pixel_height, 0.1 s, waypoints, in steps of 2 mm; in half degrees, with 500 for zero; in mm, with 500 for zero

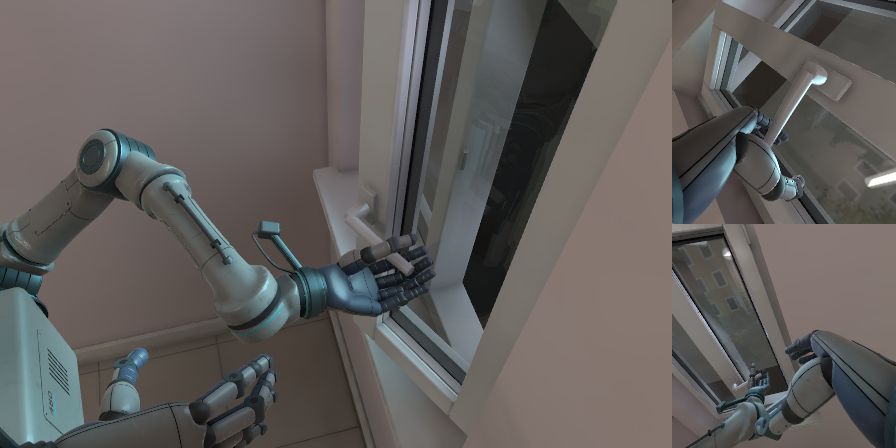R -117 489 219, 16 53 83, 99 -10 -13, 93, tips 15 -10 122, 21 103 119, 4 105 123, -13 105 119, -28 101 98. L 98 663 457, 88 -41 22, -35 -89 -28, 56, tips 15 -11 122, 20 -80 123, 4 -84 123, -12 -85 120, -28 -86 105. Camera 1972, 0 80 60, 100 0 0

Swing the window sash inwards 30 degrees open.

R194366742500500500500 L410249658501499501487t500500500i500512500m500501500r500500500l500500500
